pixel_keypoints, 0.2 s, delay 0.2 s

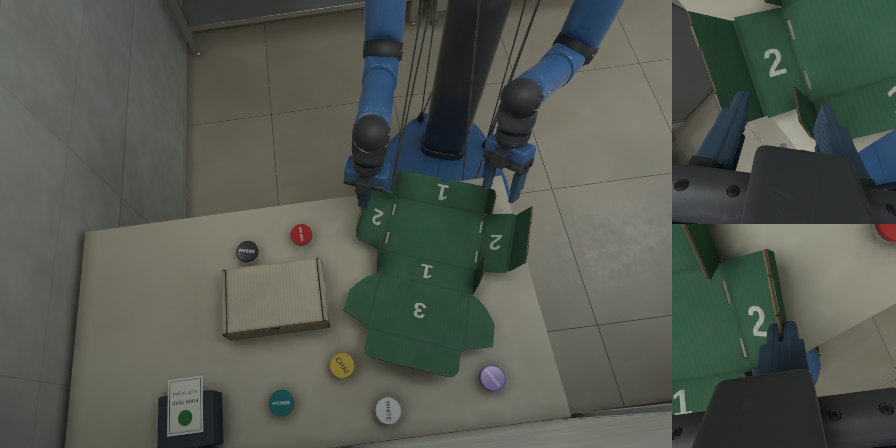R 67 -57 1166, -2 56 83, -97 -22 13, 2. L 375 -78 1107, 3 78 62, -65 -46 60, 60. Base. Camera 1159, -7 -39 -92

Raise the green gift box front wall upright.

R530414500530464500523462500 L652358561636419553649440538 B500500500
